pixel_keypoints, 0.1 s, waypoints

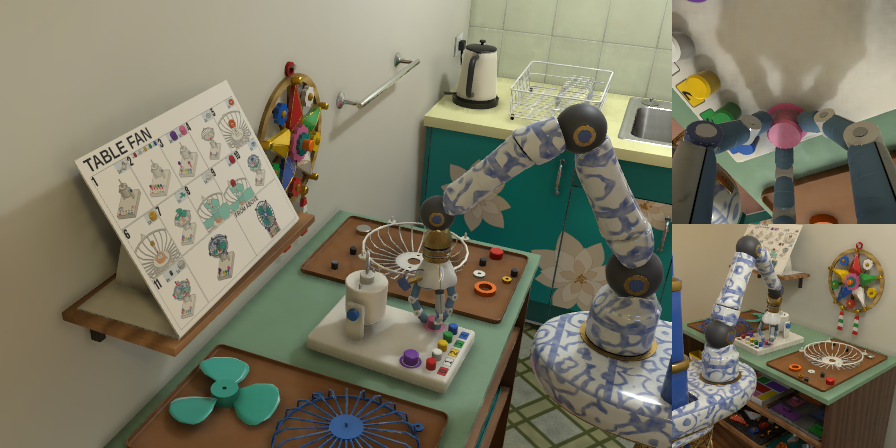R 218 209 1629, 3 92 39, -8 -38 92, 27, tips 0 -21 146, 19 11 146, -18 11 146. Base. Camera 1007, 2 -88 -47

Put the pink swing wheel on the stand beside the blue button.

R598567500598646503596634496t500504498i495497498m505496498 B500500500
